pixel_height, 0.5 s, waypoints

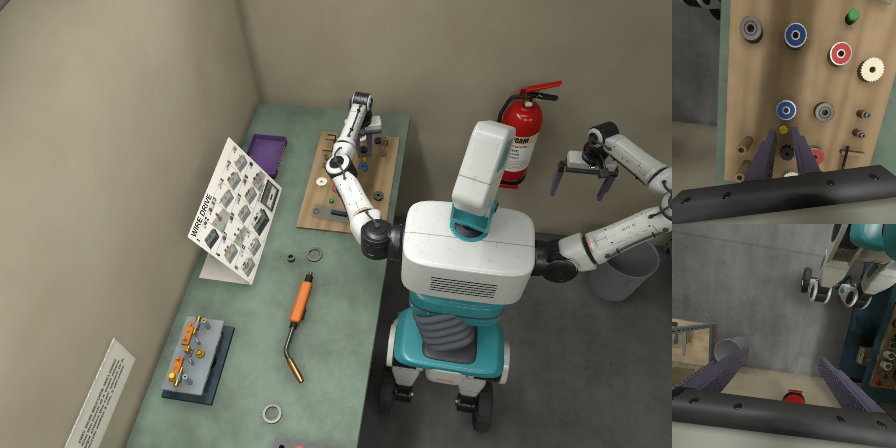R 652 1381 1051, 0 100 0, -98 0 19, 128. L -5 1547 1415, 0 100 -1, -100 0 -9, 28. Base. Camera 1600, -6 82 57, 100 7 0

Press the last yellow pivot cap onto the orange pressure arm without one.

R575192219 L363155035500500500500 B500500500
